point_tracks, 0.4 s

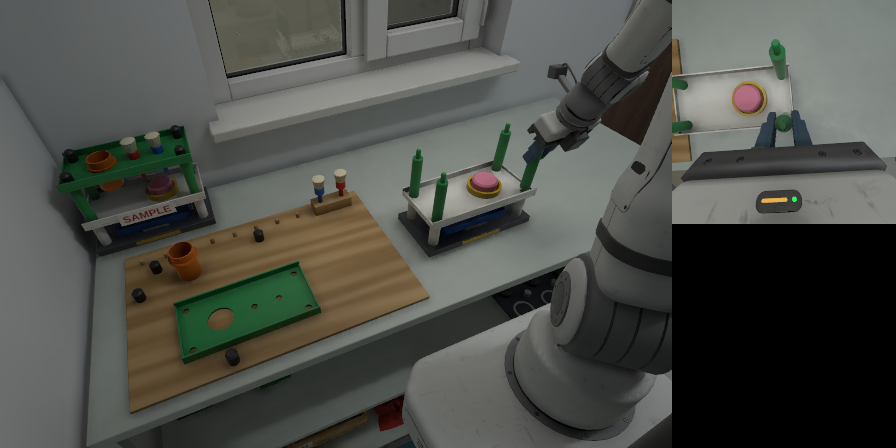R 413 -144 838, -10 41 91, 93 -29 24, 21. Base. Camera 674, -5 -72 -69
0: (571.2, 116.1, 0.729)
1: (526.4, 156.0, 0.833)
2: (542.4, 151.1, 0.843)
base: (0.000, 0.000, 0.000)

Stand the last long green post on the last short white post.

0: (568.8, 121.9, 0.737)
1: (526.7, 160.2, 0.843)
2: (538.7, 156.5, 0.850)
